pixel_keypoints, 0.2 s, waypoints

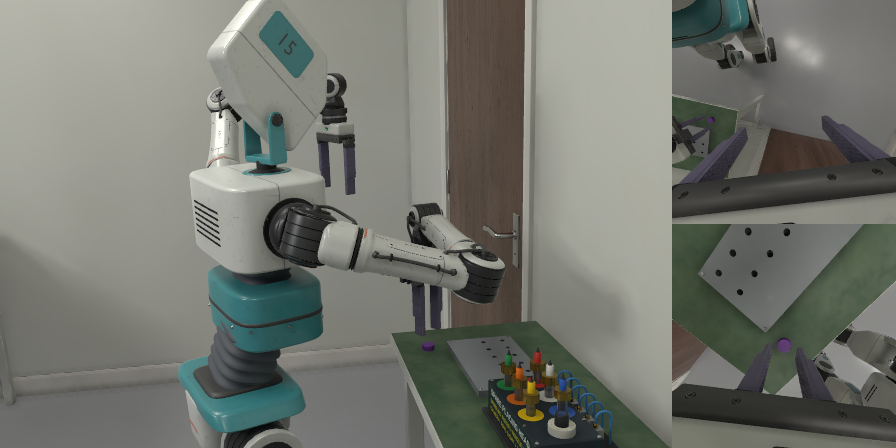R 212 236 1545, 5 97 23, -77 19 -61, 40. L 5 -99 1757, 5 97 23, -45 -18 87, 128. Base. Camera 652, -5 -97 -23

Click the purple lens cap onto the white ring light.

R589581501 B500500500
